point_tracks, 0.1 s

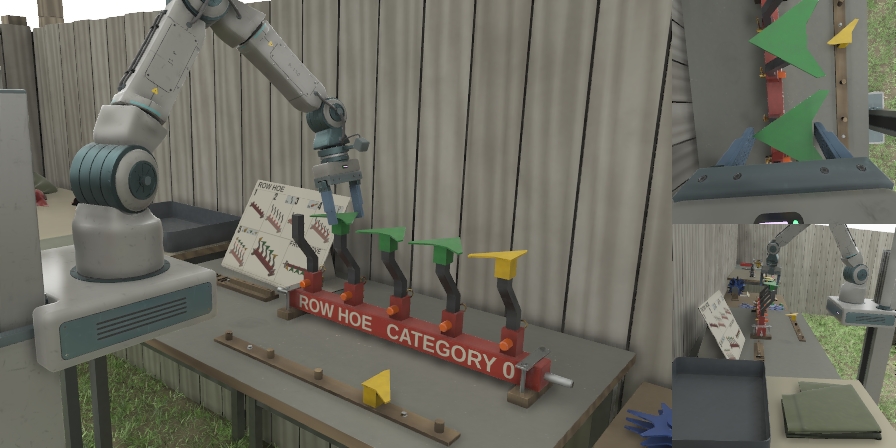R 22 -18 1317, 19 98 6, -63 17 -75, 84. Base. Camera 552, 2 -98 -22
0: (334.5, 161.4, 1.309)
1: (359.2, 211.1, 1.356)
2: (330.0, 218.8, 1.278)
base: (0.000, 0.000, 0.000)

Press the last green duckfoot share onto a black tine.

0: (334.1, 163.6, 1.311)
1: (357.3, 213.5, 1.354)
2: (331.0, 220.5, 1.283)
